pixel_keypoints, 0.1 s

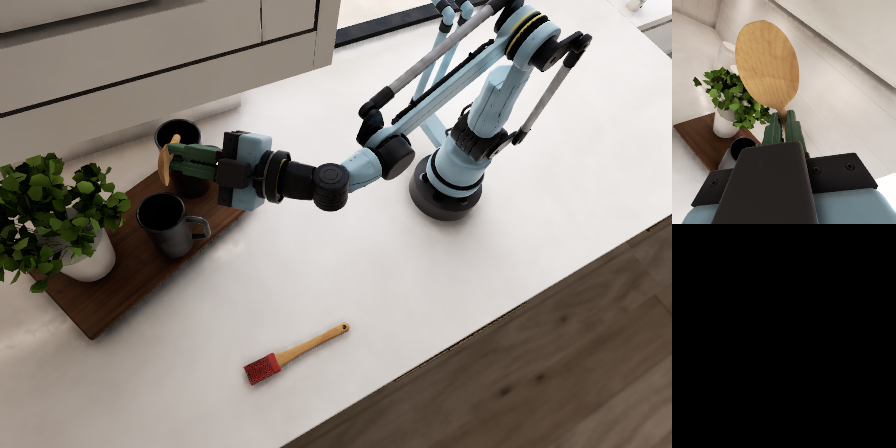R -215 -91 598, -97 -21 12, 17 -95 -28, 9. Camera 848, 12 -45 -88

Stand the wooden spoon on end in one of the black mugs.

R420402508337393512339372519
